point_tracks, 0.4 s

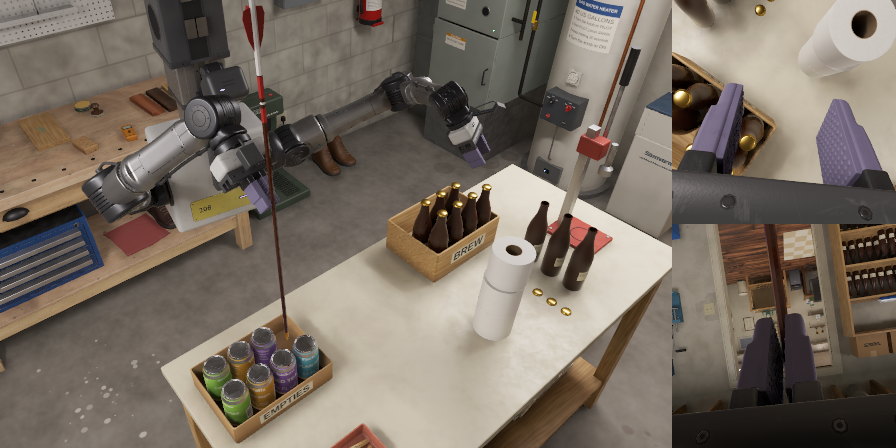R -118 -37 939, 53 85 -1, 72 -45 52, 7. L 373 -177 1435, 55 76 34, -39 59 -70, 54. Base. Camera 1264, -1 -76 -65
0: (228.7, 141.7, 0.940)
1: (259.9, 204.6, 0.932)
2: (272.2, 197.8, 0.946)
10: (456.6, 116.8, 1.393)
11: (475.3, 162.3, 1.409)
12: (481.1, 147.9, 1.461)
base: (0.000, 0.000, 0.000)

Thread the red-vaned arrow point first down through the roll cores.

0: (228.3, 141.8, 0.939)
1: (261.0, 203.8, 0.933)
2: (270.3, 198.7, 0.944)
10: (456.4, 117.0, 1.393)
11: (475.1, 162.6, 1.408)
12: (480.9, 148.2, 1.460)
base: (0.066, 0.011, 0.245)
